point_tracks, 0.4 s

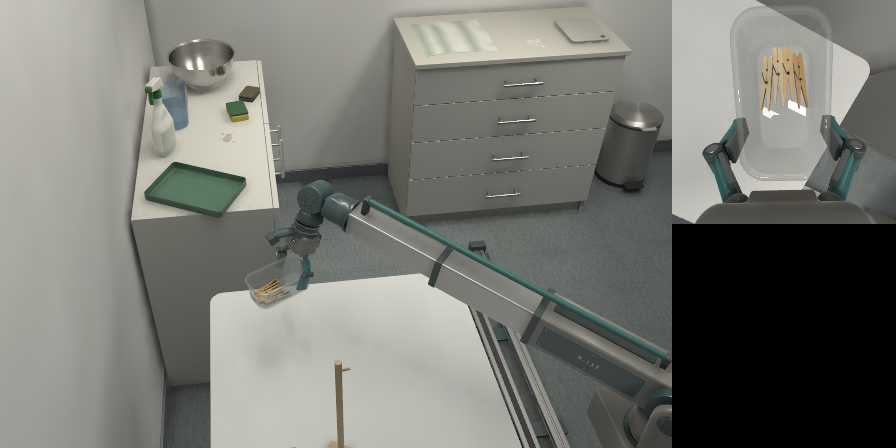R -115 132 1805, -30 86 41, -60 -51 62, 89. Base. Camera 1388, 0 -77 -64
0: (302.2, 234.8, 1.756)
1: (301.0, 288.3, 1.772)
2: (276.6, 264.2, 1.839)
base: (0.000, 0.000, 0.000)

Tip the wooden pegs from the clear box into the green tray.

0: (302.1, 234.2, 1.755)
1: (300.2, 287.2, 1.773)
2: (276.9, 264.0, 1.837)
base: (0.000, -0.001, 0.000)
